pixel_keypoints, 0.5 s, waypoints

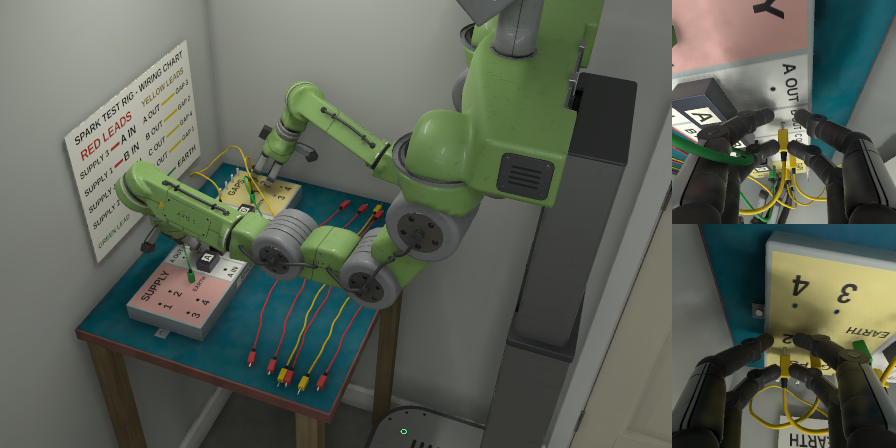R -176 -122 1741, -43 58 69, -21 68 -70, 18, tips 18 -17 147, 18 17 147, -18 12 145, -18 -11 144. L -315 28 1557, 17 38 91, -85 -40 33, 19, tips 18 18 146, 18 -18 147, -18 -12 144, -18 11 144. Base. Camera 1092, 2 -77 -64

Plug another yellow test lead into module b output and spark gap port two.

R434367499431418498428430501t500500501i500500500m500485493r500514494 L341468506347515497358524498t500500500i500501500m500515493r500486494 B500500500
